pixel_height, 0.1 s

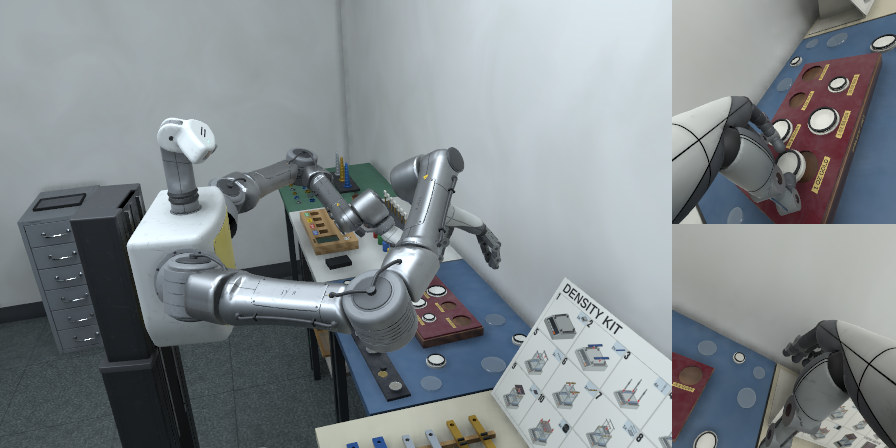R 236 577 1071, 0 100 0, 100 0 7, 104, tips 9 -10 133, 25 112 135, 7 113 135, -11 113 131. L 149 786 1381, 2 100 -3, -92 3 40, 17, tips 16 -28 123, 18 -73 124, 7 -48 68, -11 -47 60. Base. Camera 851, -3 40 91, 100 6 0

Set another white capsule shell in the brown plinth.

R461260274500500500500 L405278063500500499484t501492498i501509497m500500500r500500500 B500500500
